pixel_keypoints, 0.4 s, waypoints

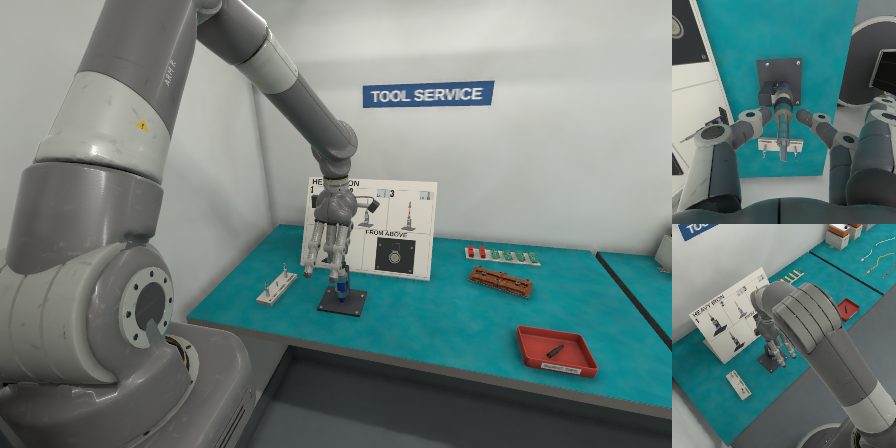R 9 74 833, 5 90 43, -37 41 -83, 32, tips 0 -29 175, 30 116 164, 0 27 178, -30 122 160. Base. Camera 590, -5 -90 -43

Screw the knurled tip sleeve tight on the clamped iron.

R500477501498536496507547505t500500500i500508494m500500500r500504496 B500500500
